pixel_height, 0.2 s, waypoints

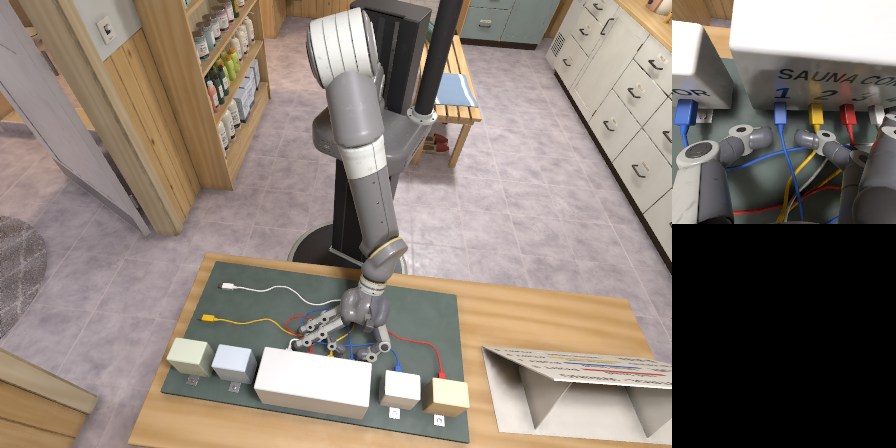R 65 833 279, -22 80 -56, -97 -13 20, 25, tips 0 -25 158, 30 125 157, 0 23 160, -30 125 157. Base. Camera 886, 3 78 63, 100 -4 0

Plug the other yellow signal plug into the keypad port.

R358339103500500500499t500500500i500500500m500501500r500501499 B500500500
